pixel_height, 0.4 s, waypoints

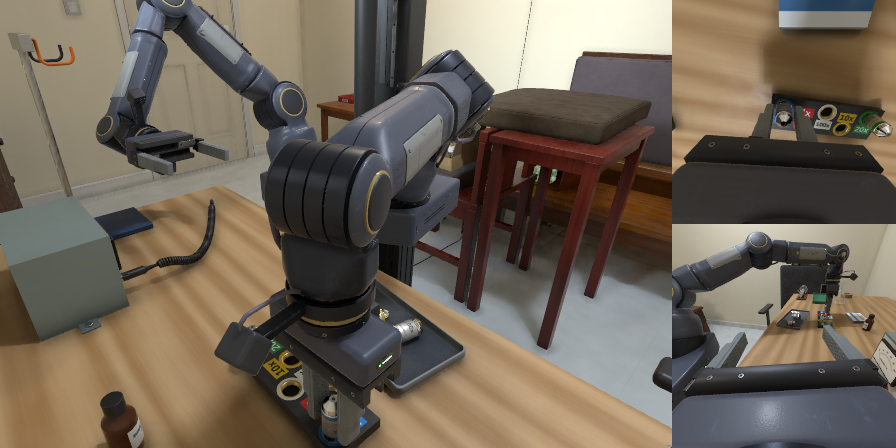R -247 220 695, 83 7 -56, -55 -7 -83, 110. L -7 332 266, 0 100 0, -71 0 71, 29. Camera 370, -1 45 89, 100 1 0

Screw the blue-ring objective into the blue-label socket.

R195159150 L333414038500495500490
